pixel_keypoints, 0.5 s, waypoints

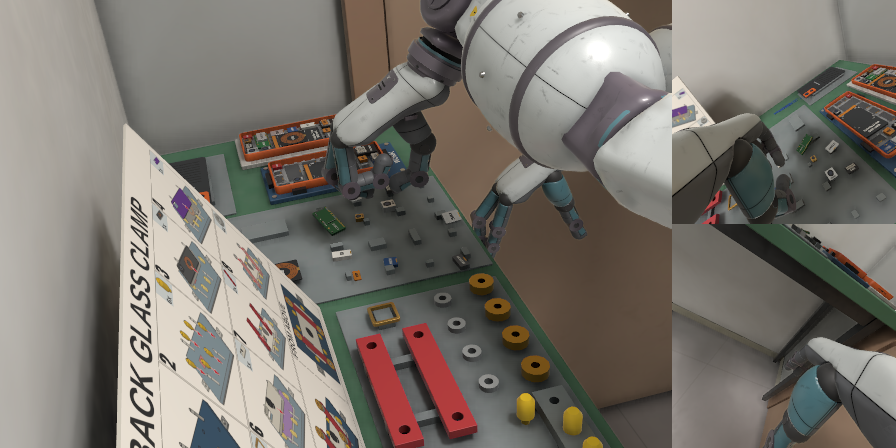R 309 23 1262, 21 81 54, -98 20 8, 119, tips 21 -14 152, 30 130 154, 6 130 154. L 55 -33 960, 14 83 54, 98 -21 6, 6, tips 24 -38 133, 27 -76 135, 9 -54 93. Base. Camera 1407, -11 -84 -54

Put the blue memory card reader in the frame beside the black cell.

R688424500738507500650533500t500500500i500500500m500500500 L544381448563517452543522452t500499500i500499500m500500500 B500500500
